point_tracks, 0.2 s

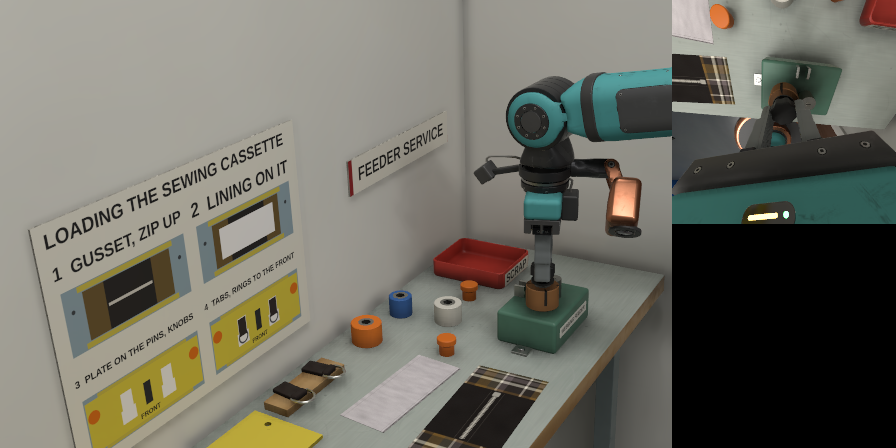R 292 60 1269, 7 92 38, 27 -38 88, 31. Camera 661, -7 -93 -37
0: (543.8, 185.7, 1.223)
1: (541.1, 273.5, 1.246)
2: (543.6, 258.1, 1.291)

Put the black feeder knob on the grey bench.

0: (543.7, 185.2, 1.223)
1: (549.1, 271.0, 1.250)
2: (535.3, 259.6, 1.287)
